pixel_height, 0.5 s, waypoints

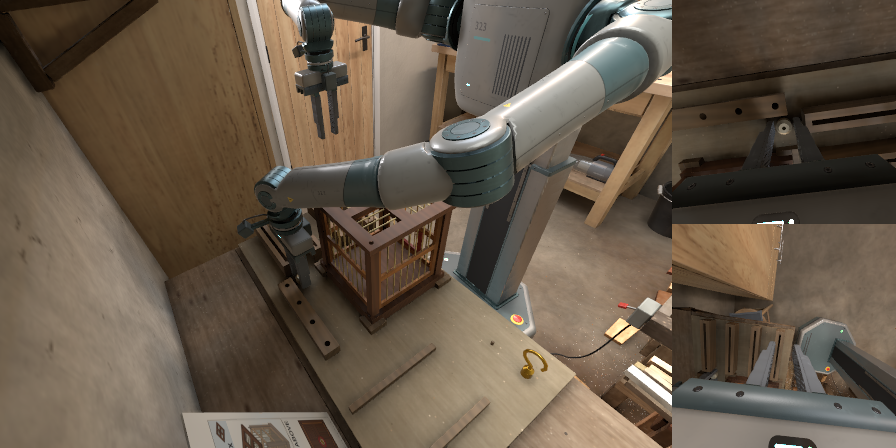R -57 377 836, 0 100 0, 84 0 55, 32. L -140 588 497, 0 100 0, -55 0 84, 35. Base. Camera 623, -6 65 76, 100 9 0

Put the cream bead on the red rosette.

R327130246500500500500 L300276032500500500465 B500500500
